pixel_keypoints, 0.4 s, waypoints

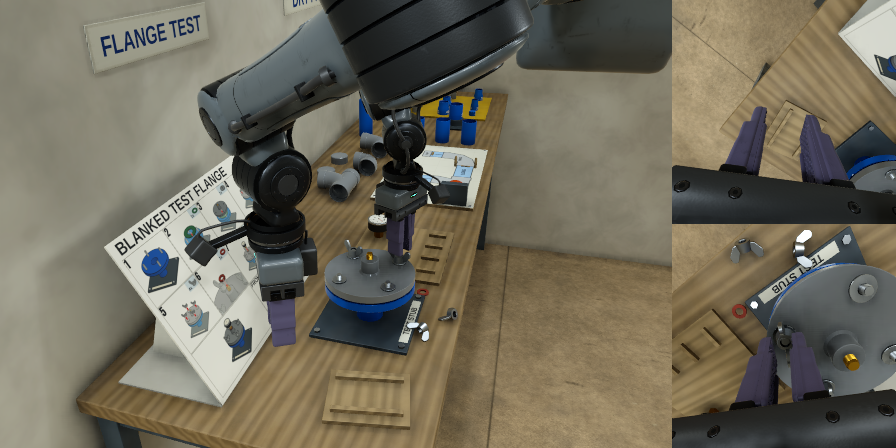R 118 39 1009, 2 89 45, -67 35 -66, 17. L -69 127 696, 0 88 48, -22 -47 86, 35. Base. Camera 636, -3 -89 -45

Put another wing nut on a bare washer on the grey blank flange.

R566396554572481545555487557 L516544590506621595502659611 B499499500
